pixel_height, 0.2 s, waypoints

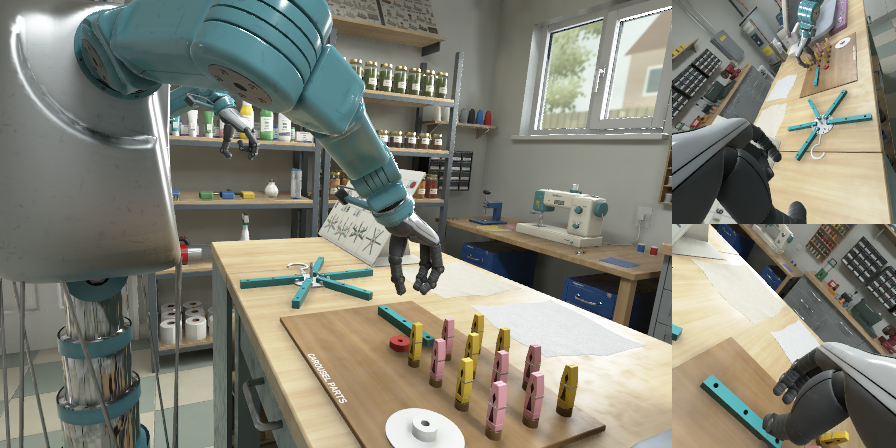R 139 221 641, 0 100 0, 89 0 46, 23, tips 15 27 124, 22 66 125, 4 66 126. L -264 40 1101, 0 100 0, -93 0 38, 36, tips 15 -12 112, 15 -82 113, 6 -44 74. Base. Camera 316, 1 19 98, 100 -5 0

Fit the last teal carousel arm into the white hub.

R413302067500502500501t500500500i500500500m499500499 L239158276t500500501i500500500m500500500 B500500500
